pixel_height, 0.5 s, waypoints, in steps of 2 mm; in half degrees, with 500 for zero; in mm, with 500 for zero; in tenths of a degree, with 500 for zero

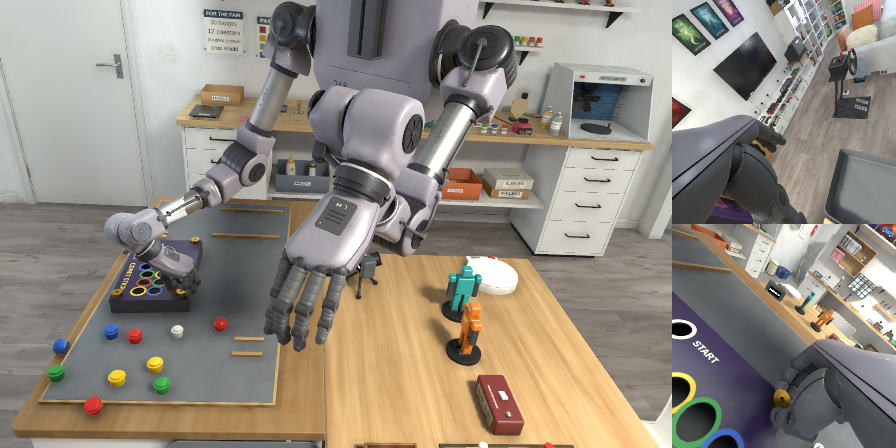R -342 773 999, 0 100 0, 97 0 26, 16, tips 13 32 123, 22 63 125, 5 62 124, -11 40 63, -27 38 57. L -4 361 455, 0 100 0, 58 0 82, 96, tips 15 12 123, 26 -105 124, 5 -106 125, -16 -106 122, -40 -102 103. Base. Camera 1723, 3 48 87, 100 -7 0

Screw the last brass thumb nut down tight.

R181289475500598500485t505520493i499490497m500491497r500501495l500500497 L310302681 B500500500
